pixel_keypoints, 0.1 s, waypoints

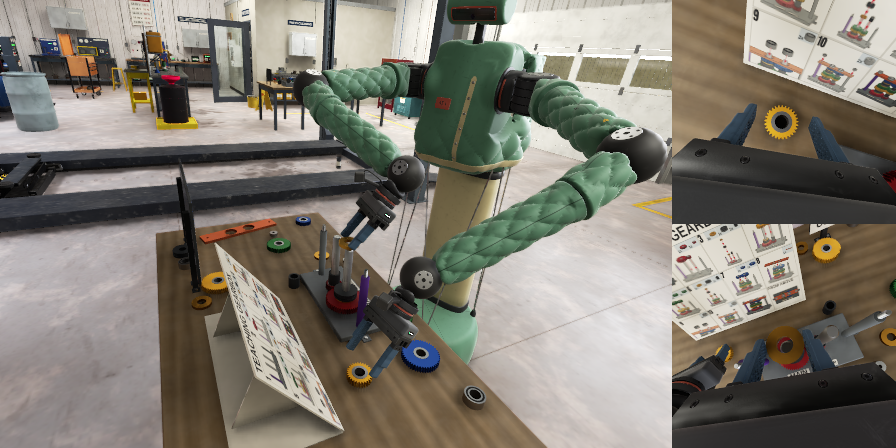R 35 36 895, -64 75 17, -28 -44 85, 51. L 58 282 759, -57 82 4, -52 -40 75, 74. Base. Camera 1395, 6 -90 -43

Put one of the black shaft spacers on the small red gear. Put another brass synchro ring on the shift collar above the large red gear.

R544468502517530508510514496 L558630503513677502539722502 B500500500
